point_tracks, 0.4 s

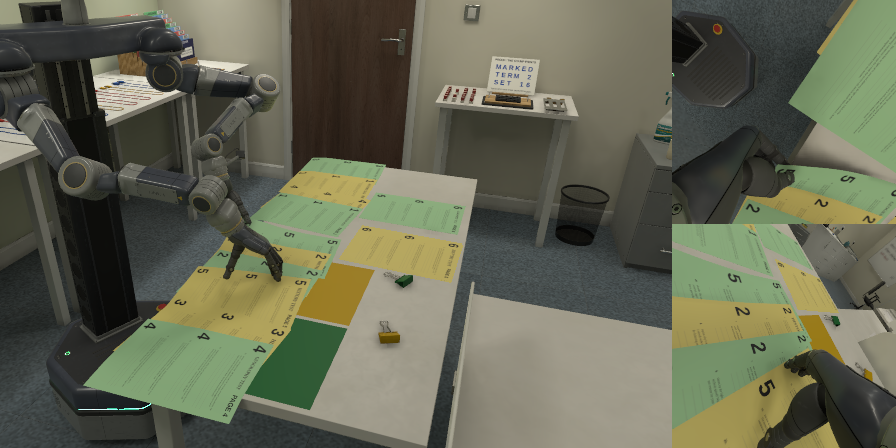R -206 122 1315, -12 93 35, 94 0 34, 96, tips 15 -12 123, 21 105 124, 4 106 125, -12 107 122, -28 104 102. L -256 -6 1539, 67 67 -32, 35 -66 -66, 0, tips 15 -40 125, 16 -53 126, 7 -44 73, -10 -41 65, -21 -39 58. Base. Camera 1490, 3 -89 -45
0: (254.2, 227.3, 1.272)
1: (226.7, 273.7, 1.295)
2: (273.9, 272.0, 1.335)
3: (0.015, -0.012, 0.123)
4: (0.021, 0.105, 0.124)
5: (0.004, 0.106, 0.125)
6: (-0.012, 0.107, 0.122)
7: (-0.028, 0.104, 0.102)
10: (220.2, 193.2, 1.577)
11: (246.3, 218.4, 1.533)
12: (244.6, 223.1, 1.546)
13: (0.015, -0.040, 0.125)
14: (0.016, -0.053, 0.126)
15: (0.007, -0.044, 0.073)
16: (-0.010, -0.041, 0.065)
17: (-0.021, -0.039, 0.058)
base: (0.000, 0.000, 0.000)

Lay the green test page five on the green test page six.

0: (254.3, 228.0, 1.273)
1: (226.4, 274.1, 1.295)
2: (273.6, 272.7, 1.336)
4: (0.021, 0.106, 0.125)
5: (0.005, 0.107, 0.125)
10: (224.3, 169.9, 1.561)
11: (250.9, 193.1, 1.512)
12: (249.4, 198.3, 1.525)
13: (0.016, -0.050, 0.121)
14: (0.018, -0.042, 0.122)
15: (0.007, -0.044, 0.069)
16: (-0.010, -0.040, 0.061)
17: (-0.020, -0.039, 0.055)
